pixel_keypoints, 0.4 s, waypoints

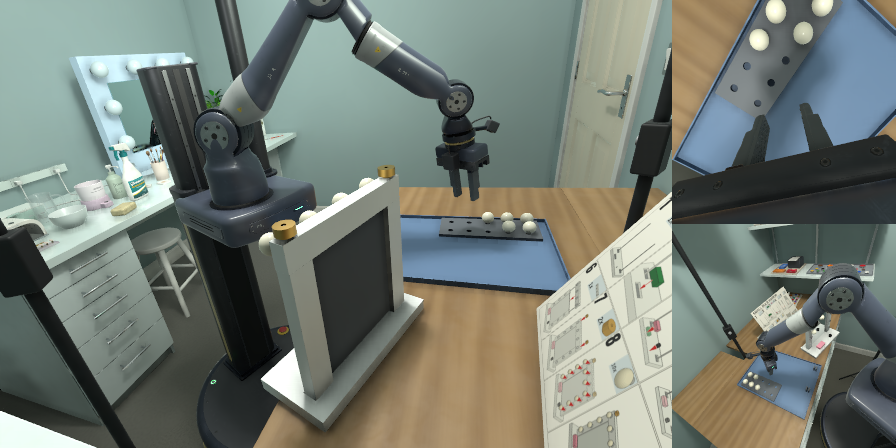R 311 -74 828, 28 86 44, 52 25 -82, 38. Base. Camera 454, -12 -90 -43

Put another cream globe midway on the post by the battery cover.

R630428579638472586655483590 B500500500
